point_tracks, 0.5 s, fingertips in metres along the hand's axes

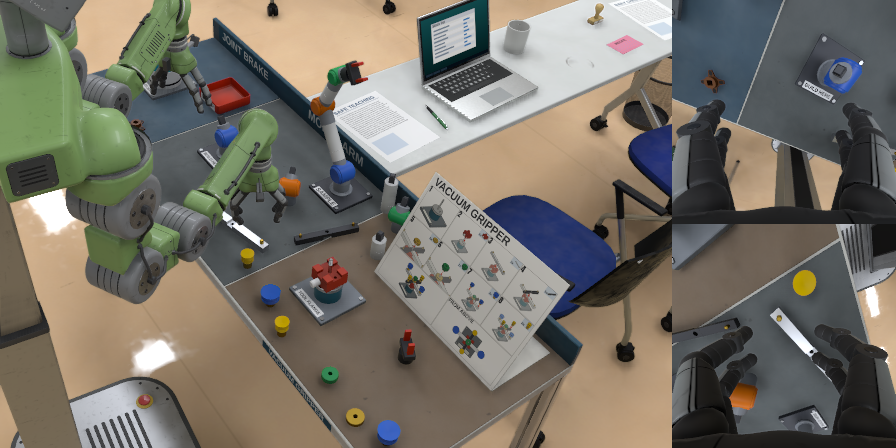R -184 -24 1867, -7 72 69, -99 5 -15, 69, tips 18 -42 146, 18 42 146, -18 42 146, -18 -42 146. L -402 -332 2047, -5 71 71, 88 37 -31, 126, tips 18 74 147, 18 -74 147, -18 -74 147, -18 74 147. Base. Camera 1400, 7 -72 -70
0: (257.1, 174.0, 1.784)
1: (275.8, 211.8, 1.873)
2: (238.3, 213.8, 1.860)
3 thumb: (0.018, -0.042, 0.146)
4 index: (0.018, 0.042, 0.146)
5 middle: (-0.018, 0.042, 0.146)
6 ring: (-0.018, -0.042, 0.146)
10: (175.7, 55.3, 1.962)
11: (203.1, 104.0, 2.024)
12: (157.1, 85.9, 2.069)
13 thumb: (0.018, 0.074, 0.147)
14 index: (0.018, -0.074, 0.147)
15 middle: (-0.018, -0.074, 0.147)
16 ring: (-0.018, 0.074, 0.147)
base: (0.000, 0.000, 0.000)

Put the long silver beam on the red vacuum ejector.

0: (221.5, 158.6, 1.855)
1: (238.0, 189.2, 1.961)
2: (207.8, 203.6, 1.916)
5 middle: (-0.018, 0.043, 0.146)
6 ring: (-0.018, -0.043, 0.146)
10: (175.7, 55.3, 1.962)
11: (203.2, 104.0, 2.025)
12: (157.2, 86.0, 2.069)
